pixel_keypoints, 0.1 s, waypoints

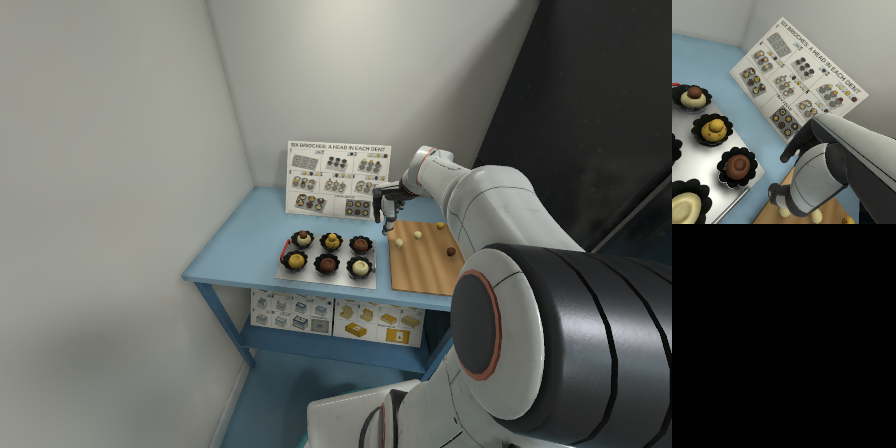R 153 0 751, -1 78 63, -23 -61 76, 24, tips 21 35 176, 22 98 178, 9 62 105, -14 57 93, -31 56 85. Base. Head -10 39. Camera 1441, 0 -78 -63

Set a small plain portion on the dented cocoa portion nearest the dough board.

R568454504563504508559495498t500500500i499500500m500500499r500500500l500500500 B500500500
